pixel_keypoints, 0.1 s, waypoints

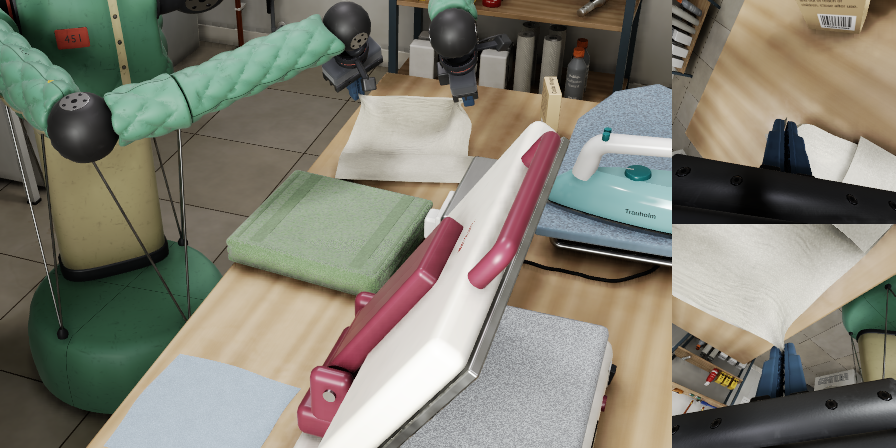R 41 -264 1938, 11 45 89, -80 57 -19, 4. L 259 -247 1903, 24 44 86, 3 89 -46, 3. Camera 957, -2 -83 -56

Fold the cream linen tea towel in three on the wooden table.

R514248500522298500516305501 L623258499632316500631305499
